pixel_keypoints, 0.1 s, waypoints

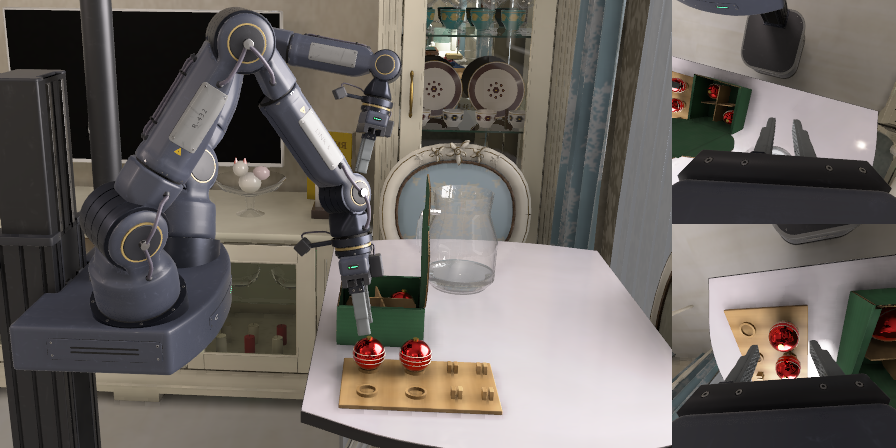R 49 169 1416, 15 98 10, 8 -12 99, 72. L 56 -125 1801, -23 97 8, -12 -11 99, 24. Base. Camera 1413, 1 -96 -29

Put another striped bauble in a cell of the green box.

R520561503528672502531653502 L537334500 B500499501
